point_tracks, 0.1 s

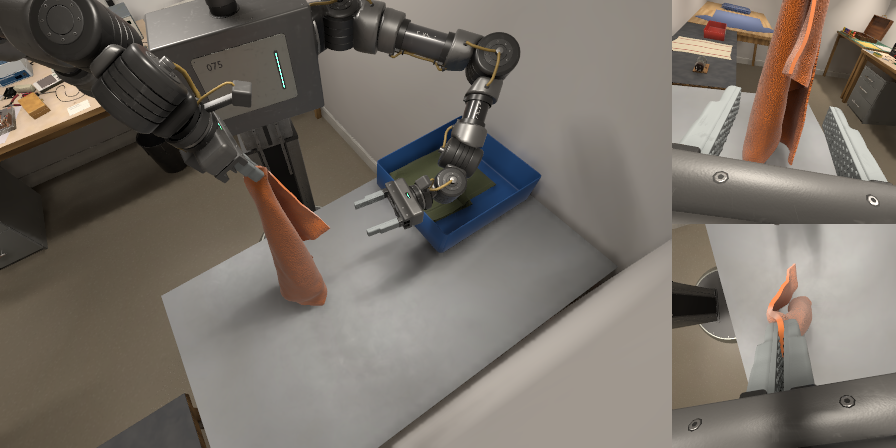R -138 -88 564, 41 31 86, 50 71 -49, 3. L 69 -15 787, -93 36 -4, -33 -79 52, 70. Camera 996, -9 -53 -85
0: (198.9, 131.6, 0.461)
1: (250.3, 166.4, 0.570)
2: (255.5, 175.0, 0.559)
10: (412.0, 198.3, 0.792)
11: (357.6, 202.0, 0.810)
12: (372.0, 232.0, 0.764)

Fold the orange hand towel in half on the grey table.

0: (199.0, 131.7, 0.461)
1: (250.6, 167.0, 0.569)
2: (255.2, 174.5, 0.559)
10: (405.5, 202.8, 0.776)
11: (350.2, 205.3, 0.797)
12: (363.4, 236.4, 0.749)
